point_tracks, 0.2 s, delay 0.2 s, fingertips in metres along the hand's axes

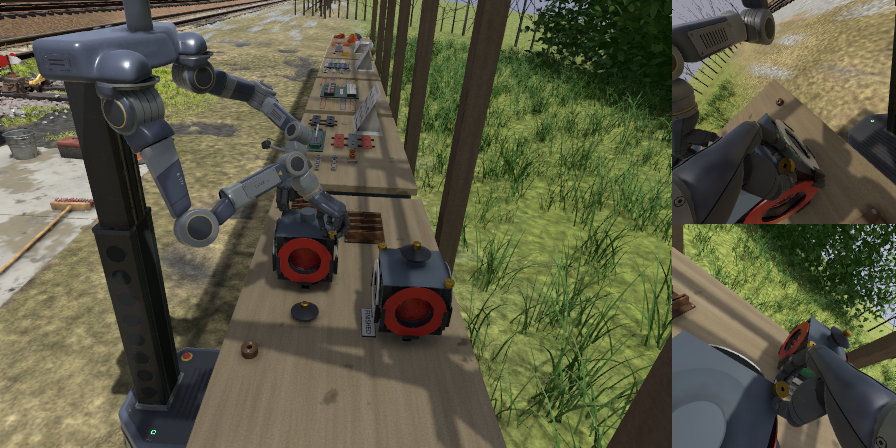R -12 24 1254, -4 87 49, 100 7 -4, 22, tips 13 29 124, 23 66 125, 8 67 125, -10 43 56, -22 42 51. L -165 -60 1391, -5 87 48, 16 -47 87, 18, tips 15 -31 124, 24 -62 125, 7 -65 125, -10 -43 56, -22 -42 51. Base. Camera 841, 5 -87 -48
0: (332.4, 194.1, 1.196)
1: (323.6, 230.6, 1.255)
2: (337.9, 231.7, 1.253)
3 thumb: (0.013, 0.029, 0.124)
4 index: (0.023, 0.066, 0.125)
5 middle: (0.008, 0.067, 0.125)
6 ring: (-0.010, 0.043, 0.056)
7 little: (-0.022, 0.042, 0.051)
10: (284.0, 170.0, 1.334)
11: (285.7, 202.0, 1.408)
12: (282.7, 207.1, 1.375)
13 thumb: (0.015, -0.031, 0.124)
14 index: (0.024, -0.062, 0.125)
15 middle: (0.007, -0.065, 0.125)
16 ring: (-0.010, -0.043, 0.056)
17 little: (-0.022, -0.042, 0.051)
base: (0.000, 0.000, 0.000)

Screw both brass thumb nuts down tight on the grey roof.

0: (332.5, 194.1, 1.195)
1: (321.6, 230.5, 1.255)
2: (340.2, 231.9, 1.252)
3 thumb: (0.015, 0.023, 0.124)
4 index: (0.023, 0.071, 0.125)
5 middle: (0.007, 0.072, 0.125)
6 ring: (-0.010, 0.041, 0.061)
7 little: (-0.021, 0.040, 0.056)
10: (284.5, 169.9, 1.333)
11: (285.8, 203.0, 1.401)
12: (284.0, 206.0, 1.381)
13 thumb: (0.012, -0.045, 0.119)
14 index: (0.023, -0.058, 0.124)
15 middle: (0.006, -0.058, 0.123)
16 ring: (-0.011, -0.043, 0.055)
17 little: (-0.021, -0.041, 0.052)
